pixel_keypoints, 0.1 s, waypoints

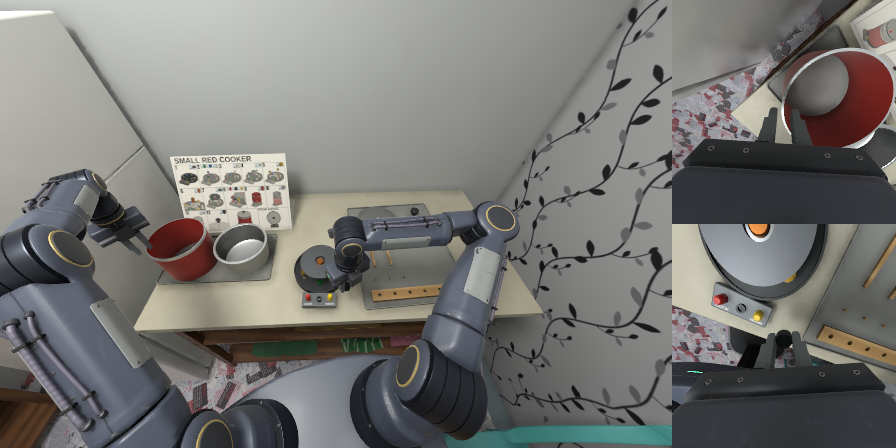R 31 178 650, 1 68 74, 86 -38 34, 22. L -574 71 665, 0 68 73, 67 -54 51, 18. Base. Head -14 47. Camera 1503, 0 -68 -74

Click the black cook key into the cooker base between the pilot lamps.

R488564501486600505491594497 L278492500312529497302539503 B500499500 E498500
